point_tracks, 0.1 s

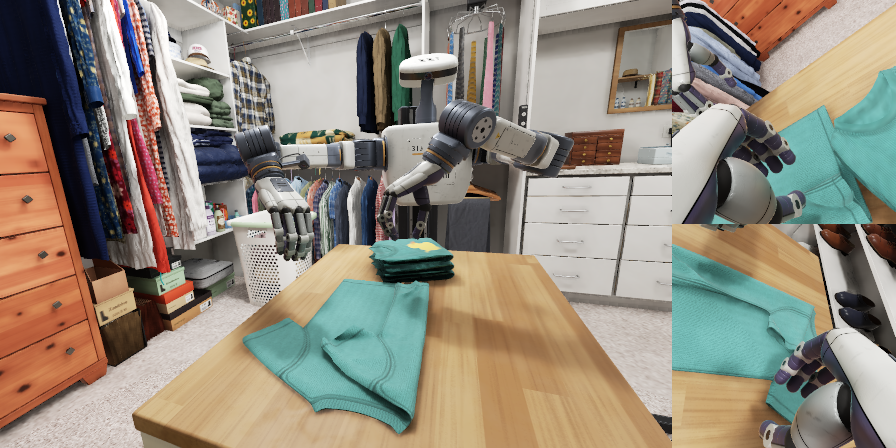R -83 49 568, -2 99 16, 66 13 -74, 36, tips 15 21 124, 21 72 125, 4 72 125, -13 73 122, -28 74 109. L 136 16 592, 4 99 16, 98 -1 -22, 25, tips 15 -27 124, 21 -67 126, 4 -67 126, -12 -68 122, -28 -70 109. Base. Camera 282, -5 -97 -22
0: (290.9, 184.7, 0.550)
1: (283.3, 246.0, 0.589)
2: (299.7, 251.8, 0.548)
3: (0.015, 0.021, 0.124)
4: (0.021, 0.072, 0.125)
5: (0.004, 0.072, 0.125)
6: (-0.013, 0.073, 0.122)
7: (-0.028, 0.074, 0.109)
10: (404.0, 169.3, 0.573)
11: (416.4, 231.3, 0.587)
12: (392.8, 231.4, 0.597)
13: (0.015, -0.027, 0.124)
14: (0.021, -0.067, 0.126)
15: (0.004, -0.067, 0.126)
16: (-0.012, -0.068, 0.122)
17: (-0.028, -0.070, 0.109)
base: (0.000, 0.000, 0.000)

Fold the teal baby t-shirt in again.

0: (286.1, 189.8, 0.530)
1: (278.5, 252.9, 0.569)
2: (295.1, 259.4, 0.528)
7: (-0.028, 0.075, 0.109)
10: (390.1, 172.3, 0.585)
11: (402.3, 233.1, 0.598)
12: (379.3, 232.9, 0.609)
